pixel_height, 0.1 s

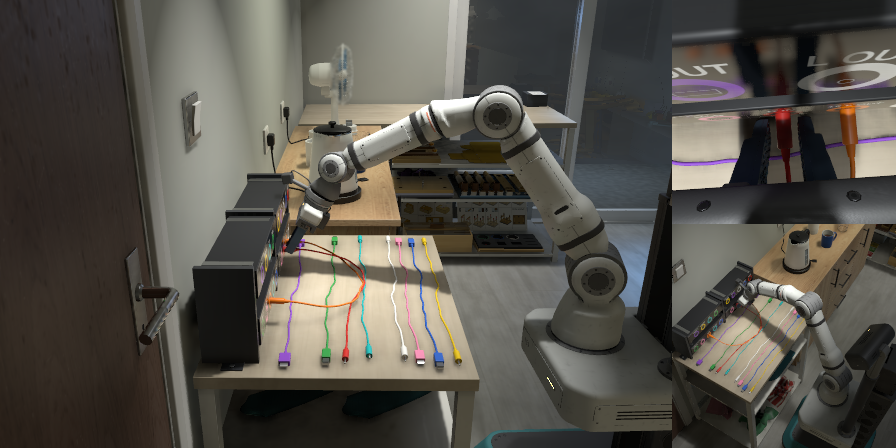R -112 564 1324, -50 87 1, 2 0 100, 22. Base. Camera 624, 0 36 93, 100 1 0

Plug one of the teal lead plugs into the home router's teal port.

R293240073500495500500
